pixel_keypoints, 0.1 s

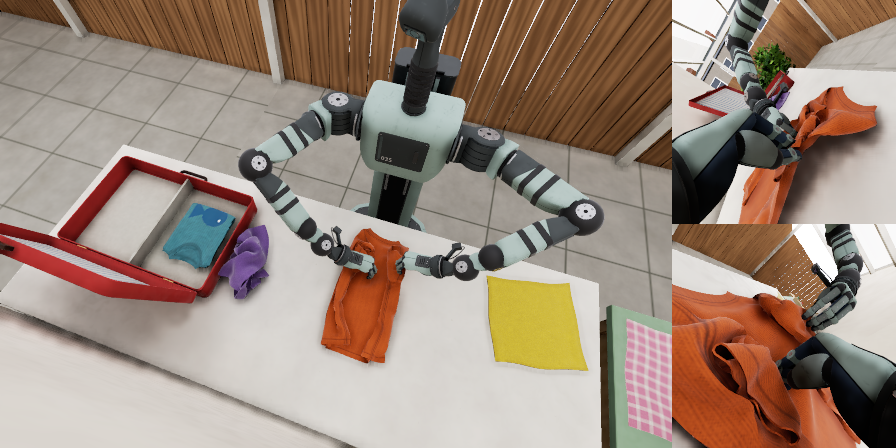R 110 150 1138, 34 54 77, 90 6 -44, 0, tips 11 40 103, 18 38 104, 4 40 105, -11 38 103. L 202 127 1073, -32 36 87, 89 43 15, 0, tips 13 -30 106, 19 -42 106, 3 -41 106, -11 -38 102. Base. Camera 1082, 0 -48 -87

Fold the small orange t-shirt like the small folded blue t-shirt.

R522542503530567503536568503t503519490i497488494m500493496r500500500 L588542491570561492564557492t500490497i498506497m501504498r500499500 B500500500
